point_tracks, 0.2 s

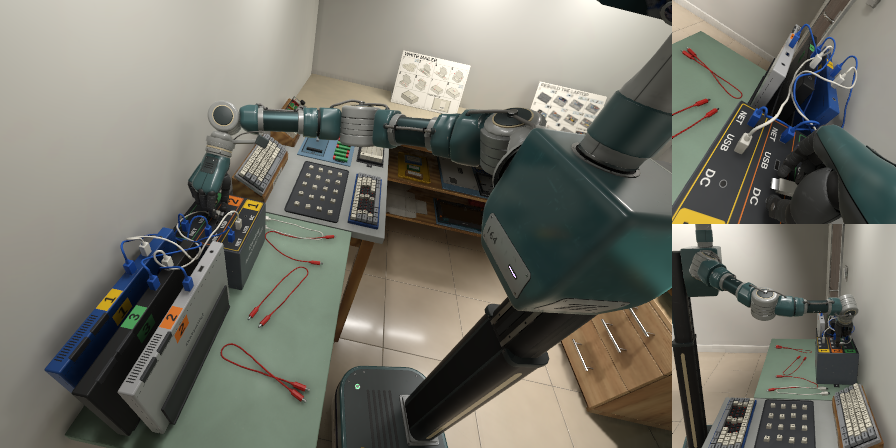R -292 -33 778, -9 75 66, -28 61 -74, 11, tips 15 28 124, 15 66 125, 7 43 73, -10 41 65, -22 39 59. Base. Camera 716, 16 -72 -68
0: (210.5, 168.2, 0.700)
1: (222.0, 206.1, 0.790)
2: (215.1, 213.4, 0.767)
3: (0.015, 0.028, 0.124)
4: (0.015, 0.066, 0.125)
5: (0.007, 0.043, 0.073)
6: (-0.010, 0.041, 0.065)
7: (-0.022, 0.039, 0.059)
base: (0.000, 0.000, 0.000)

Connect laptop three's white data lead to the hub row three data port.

0: (212.2, 169.3, 0.697)
1: (218.7, 205.6, 0.789)
2: (213.3, 213.3, 0.766)
4: (0.015, 0.065, 0.125)
6: (-0.010, 0.041, 0.066)
7: (-0.021, 0.039, 0.060)
